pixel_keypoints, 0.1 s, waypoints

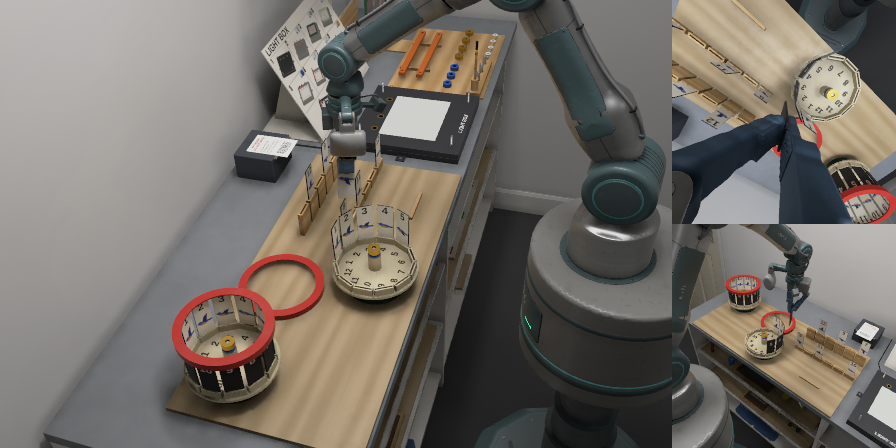R 21 -120 1546, 3 77 64, 5 63 -77, 2. Base. Camera 1175, -7 -75 -65

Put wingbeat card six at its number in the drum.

R550352458549424460544429466 B500500500
